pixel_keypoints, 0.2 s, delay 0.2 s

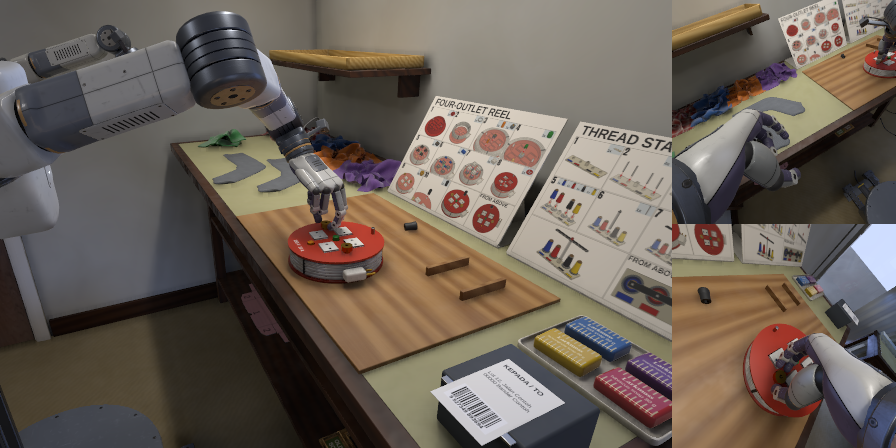R -21 -9 920, 0 92 40, 75 26 -60, 26, tips 15 26 124, 24 66 125, 6 68 126, -10 41 58, -22 40 53. L -481 -317 1238, 10 99 3, -95 11 -30, 27, tips 15 -14 124, 21 -77 125, 6 -34 76, -9 -32 67, -20 -34 61. Base. Camera 1225, 0 -92 -39

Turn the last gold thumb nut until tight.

R489407499478493479499490518t500500500i499502500m500500499r500499507l501499505 L322264500320329501334328499t500500500i500500500m500500500r500500500l501500501
